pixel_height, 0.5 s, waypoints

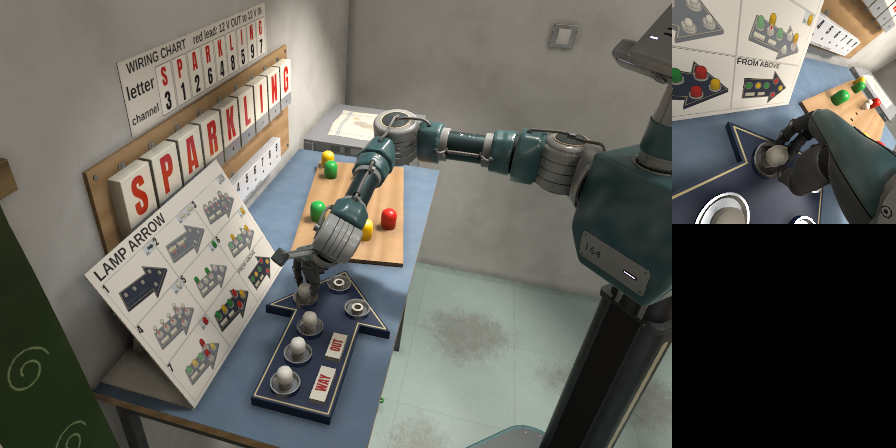R -39 702 809, 0 100 0, -40 0 92, 12, tips 8 34 122, 25 67 125, 4 54 120, -10 43 56, -22 42 51. Base. Camera 758, 2 55 83, 100 -3 0

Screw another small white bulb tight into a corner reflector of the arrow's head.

R305278080499499501522t506489502i499507500m502521504r500497506l501498503 B500500501
